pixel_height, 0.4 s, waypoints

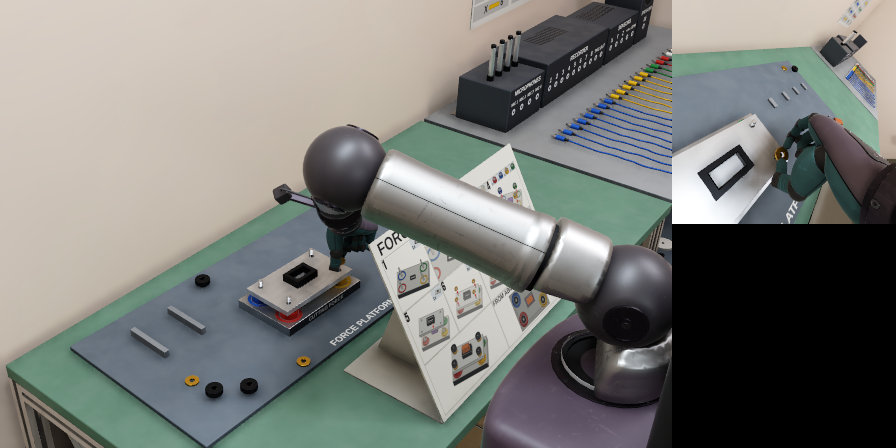R 18 885 1280, -6 100 0, 32 2 95, 9, tips 18 30 107, 18 62 108, 6 45 63, -10 42 56, -22 42 51. Base. Camera 951, 1 53 85, 100 -1 0

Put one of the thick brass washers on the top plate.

R340268055500500500491t500503498i501494497m500499501r500500500l501499501 B500500500
